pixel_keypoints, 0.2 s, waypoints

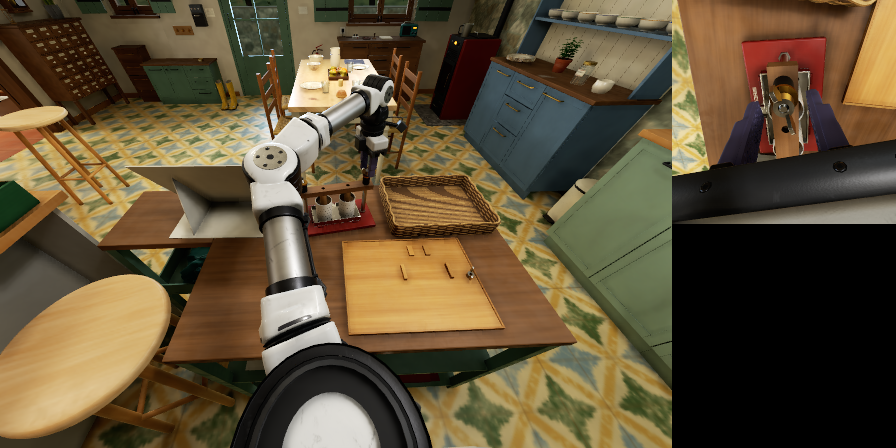R 101 -176 718, 0 68 73, 37 68 -63, 42. Base. Camera 609, 0 -68 -73

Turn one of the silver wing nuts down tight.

R535362499 B500500500
